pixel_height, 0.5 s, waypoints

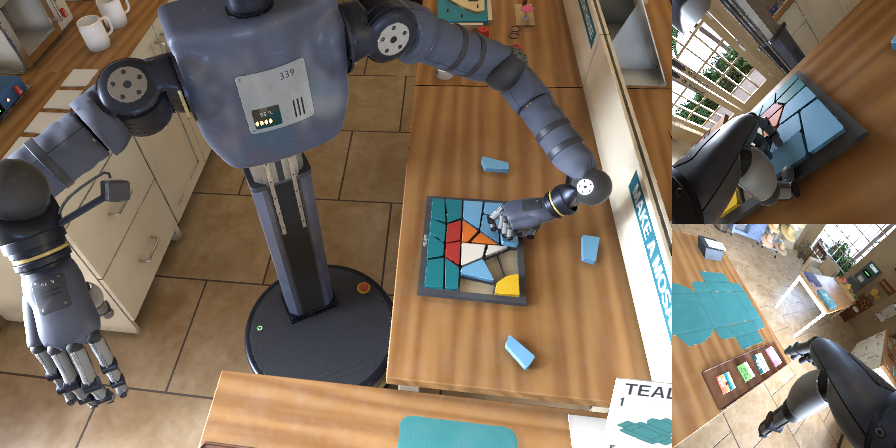R -337 573 298, 0 100 0, 37 0 -93, 96, tips 15 -12 123, 21 106 124, 4 106 125, -13 107 122, -28 104 102. L 305 965 743, -15 99 -4, 97 14 -21, 19, tips 17 -23 107, 17 -69 108, 7 -45 63, -11 -43 56, -22 -42 51. Base. Camera 978, -7 76 64, 100 9 0

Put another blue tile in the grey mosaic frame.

R110348405 L508234013500500500485t499494497i501507498m500500500r500500500l500500500 B500500500
